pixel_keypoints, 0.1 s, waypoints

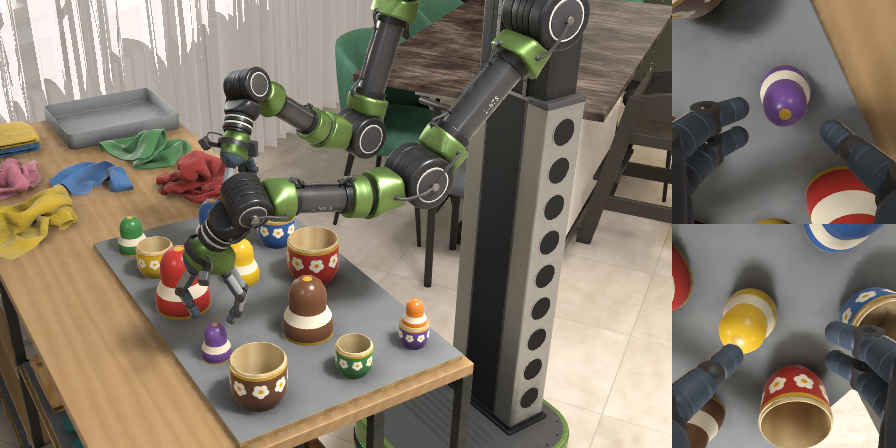R -203 -54 1813, 0 89 46, 30 -44 85, 58, tips 0 -38 145, 12 37 147, -12 37 147. L -220 157 1552, 0 88 47, -100 -4 8, 50, tips 0 35 146, 12 -33 147, -12 -33 147. Base. Camera 977, 0 -88 -47

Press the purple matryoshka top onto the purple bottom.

R400382500396474498411449501t500500500i500500500m500500500 L372545501356630500397633501t500500500i500500500m500499500 B500500500
